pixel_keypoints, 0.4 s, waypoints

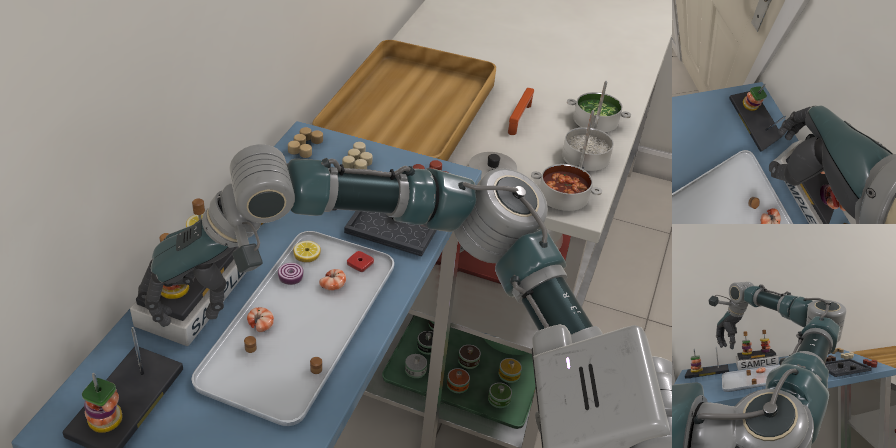R -193 114 1151, -1 76 65, -100 5 -7, 44, tips 16 17 124, 24 76 125, 7 77 125, -10 39 65, -21 38 59. Base. Camera 957, 0 -76 -65

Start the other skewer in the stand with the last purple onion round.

R400480577425566579386588565i500500500m500500500r500501501l500501501 B500500500
